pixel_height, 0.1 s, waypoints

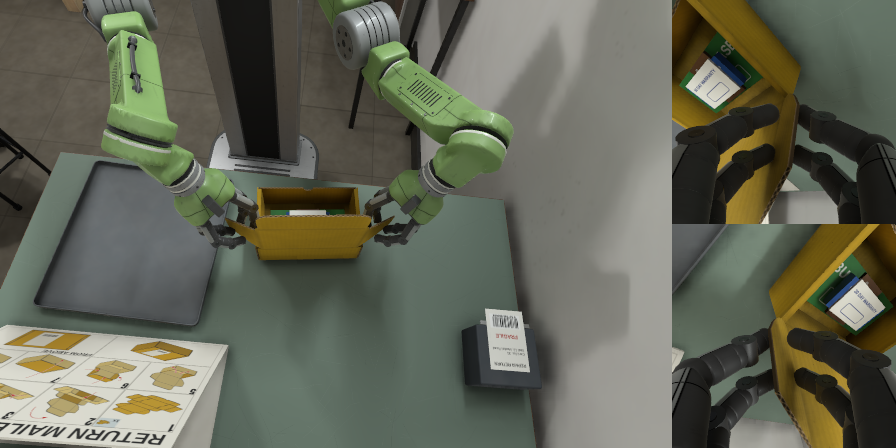R -112 658 278, 41 91 -13, 68 -21 70, 9, tips 18 -14 147, 18 10 145, -18 15 147, -18 -11 145. L 148 658 293, -40 90 -15, 74 22 -64, 10, tips 18 14 147, 18 -12 145, -18 -14 146, -18 12 146. Base. Camera 808, 9 91 41, 100 -10 0

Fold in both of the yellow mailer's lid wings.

R241228150501518498501t500502499i500502500m500497499r500499500 L376226150500481501501t500499499i500499500m500501499r500502500 B500500500
